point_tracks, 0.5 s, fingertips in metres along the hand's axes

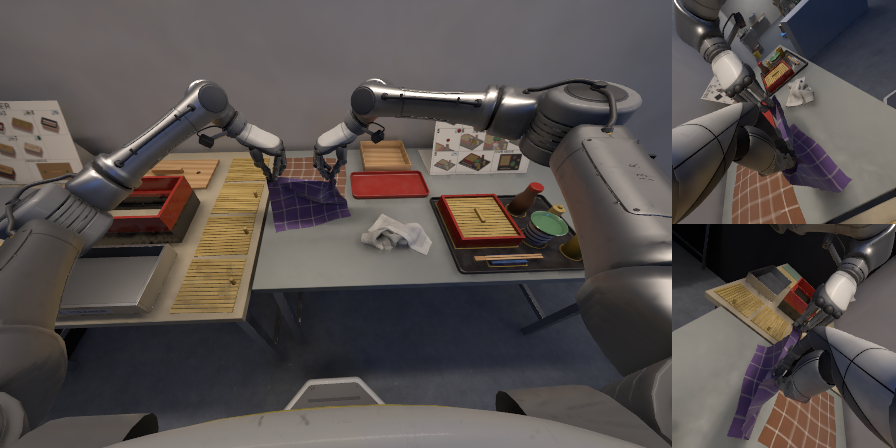R -13 -147 679, 0 60 80, -100 4 -2, 0, tips 18 48 132, 24 63 135, 6 62 135, -11 56 131. L -179 -140 671, -1 60 80, -100 4 -4, 0, tips 17 -42 135, 24 -54 136, 6 -52 136, -11 -51 132. Base. Head -3 50. Camera 1454, 0 -64 -77
0: (329.5, 135.7, 0.583)
1: (333.9, 172.5, 0.679)
2: (327.0, 172.7, 0.679)
3 thumb: (0.018, 0.048, 0.132)
4 index: (0.024, 0.063, 0.135)
5 middle: (0.006, 0.062, 0.135)
6 ring: (-0.011, 0.056, 0.131)
10: (262.8, 137.2, 0.574)
11: (269.3, 174.5, 0.670)
12: (276.3, 174.2, 0.671)
13 thumb: (0.017, -0.042, 0.135)
14 index: (0.024, -0.054, 0.136)
15 middle: (0.006, -0.052, 0.136)
16 ring: (-0.011, -0.051, 0.132)
base: (0.000, 0.000, 0.000)
head: (-0.051, 0.873)

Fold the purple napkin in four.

0: (329.8, 121.9, 0.526)
1: (334.6, 164.3, 0.622)
2: (326.9, 164.5, 0.622)
3 thumb: (0.020, 0.067, 0.123)
4 index: (0.022, 0.047, 0.129)
5 middle: (0.006, 0.053, 0.131)
10: (255.3, 124.0, 0.519)
11: (263.5, 166.8, 0.615)
12: (271.2, 166.5, 0.615)
13 thumb: (0.020, -0.068, 0.124)
14 index: (0.021, -0.041, 0.131)
15 middle: (0.006, -0.045, 0.132)
16 ring: (-0.011, -0.052, 0.132)
head: (-0.050, 0.873)
